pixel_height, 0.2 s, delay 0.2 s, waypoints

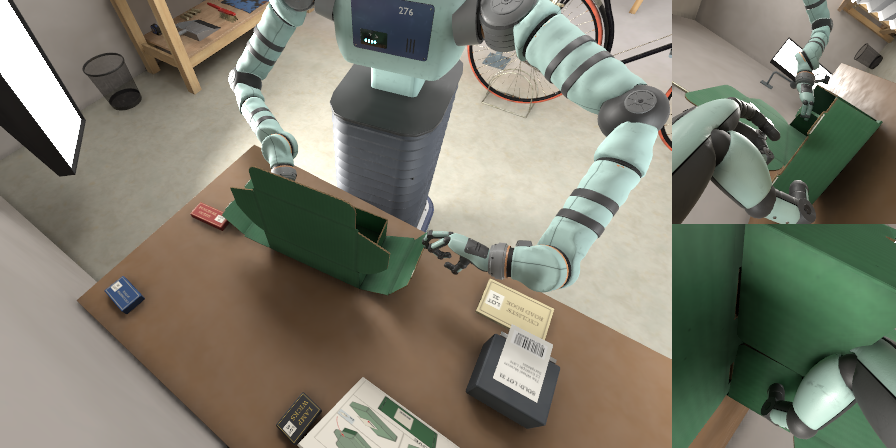R -167 717 477, -47 44 -77, 86 3 -51, 0, tips 15 28 91, 17 39 90, 5 39 51. L 173 645 347, -53 84 12, 72 52 -46, 30, tips 13 -10 91, 13 -69 92, 5 -36 62. Base. Camera 761, -4 83 56, 100 5 0

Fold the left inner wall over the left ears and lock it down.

R280229036496500502501t501519488i503489489m500499502 L434267074502502506501t500500500i500500500m499500500 B500500500
